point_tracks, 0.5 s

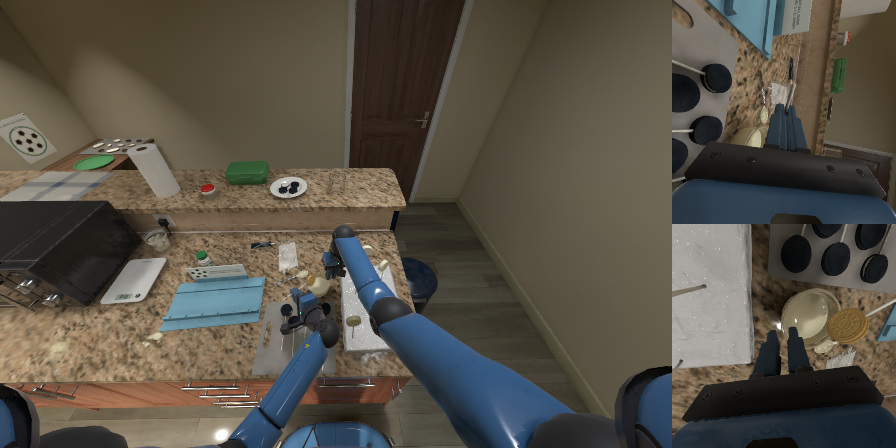R -22 206 904, -21 74 63, -92 6 -38, 15. L -147 245 800, -54 -26 80, 0 -95 -31, 3. Base. Camera 1775, 0 -72 -69
0: (336.2, 254.7, 0.828)
1: (333.7, 273.5, 0.910)
2: (325.5, 274.8, 0.897)
10: (308.9, 310.8, 0.704)
11: (293.7, 288.8, 0.797)
12: (294.0, 294.4, 0.804)
base: (0.000, 0.000, 0.000)

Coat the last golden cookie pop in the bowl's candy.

0: (335.9, 255.4, 0.830)
1: (333.5, 274.1, 0.913)
2: (325.3, 275.3, 0.899)
10: (308.9, 310.9, 0.704)
11: (293.6, 288.5, 0.796)
12: (294.0, 294.7, 0.804)
